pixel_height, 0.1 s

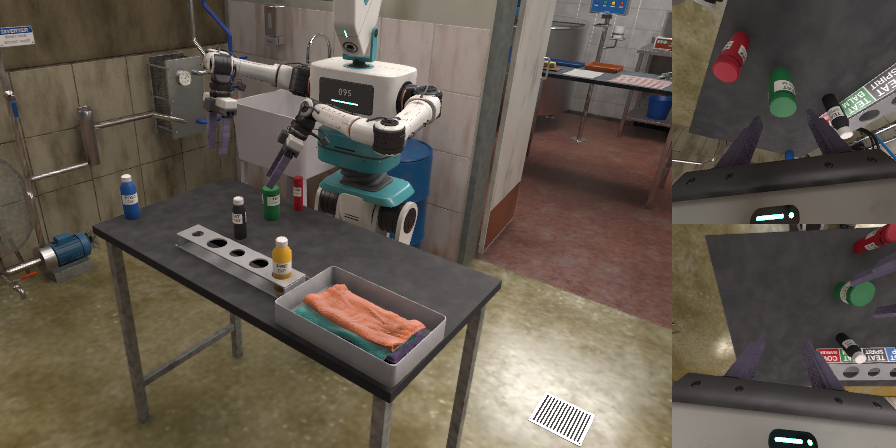R -363 574 1660, -10 99 -9, 66 0 -75, 64. L -187 652 1602, -50 87 -5, 10 0 -99, 78. Base. Camera 791, 1 45 89, 100 -3 0

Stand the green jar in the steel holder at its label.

R216147216 L270180132500500500500 B500500500
